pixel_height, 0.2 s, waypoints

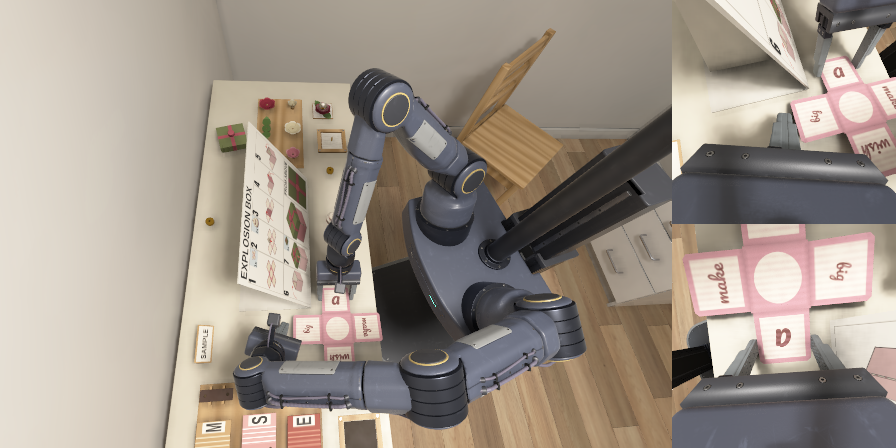R 80 908 228, 1 93 -38, -100 -1 -5, 75. L -53 862 132, 15 82 56, 96 0 -27, 0. Base. Camera 923, 8 89 44, 100 -9 0

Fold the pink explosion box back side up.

R335294024505500500497 L285329037499499500501 B500500500
